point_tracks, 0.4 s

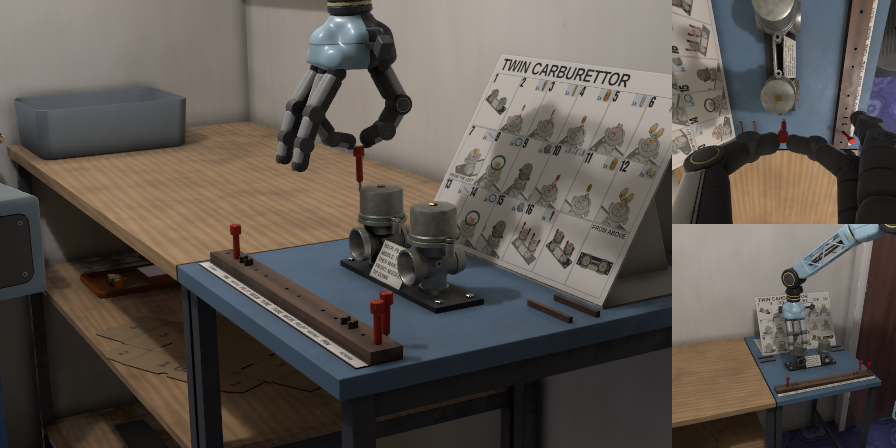R 29 -107 1517, 6 97 24, -92 15 -36, 7, tips 0 -17 158, 30 95 177, 0 13 160, -30 95 176. Base. Camera 1232, -3 -97 -24
0: (351.5, 54.9, 1.488)
1: (365.4, 142.7, 1.522)
2: (347.4, 145.1, 1.513)
3: (0.000, -0.017, 0.158)
4: (0.030, 0.095, 0.177)
5: (0.000, 0.013, 0.160)
6: (-0.030, 0.095, 0.176)
base: (0.000, 0.000, 0.000)

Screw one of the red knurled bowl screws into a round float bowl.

0: (360.9, 56.6, 1.484)
1: (371.1, 144.5, 1.520)
2: (359.9, 146.8, 1.508)
3: (0.000, -0.011, 0.155)
5: (0.000, 0.003, 0.155)
